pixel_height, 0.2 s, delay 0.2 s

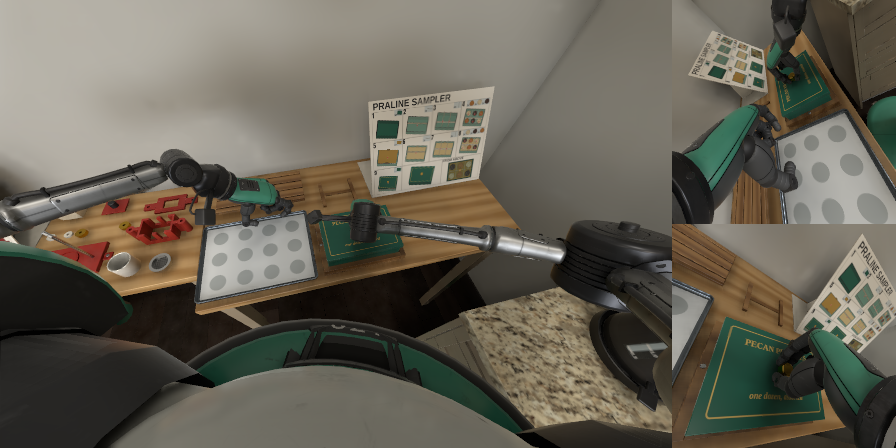R 60 528 344, 5 100 3, 13 -4 99, 13, tips 17 33 124, 21 60 125, 3 62 126, -10 40 66, -21 39 60. L -163 458 321, -1 100 0, -92 -1 -39, 35, tips 15 -12 111, 15 -81 112, 6 -44 74, -10 -40 66, -21 -39 60. Base. Head 8 56. Camera 610, 0 83 56, 100 0 0

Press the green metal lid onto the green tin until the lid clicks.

R357228074500500500487t499509497i499499500m502492497r499500500l500500500 L270219152500500500501i501499500m500500499l500500500 B500500500
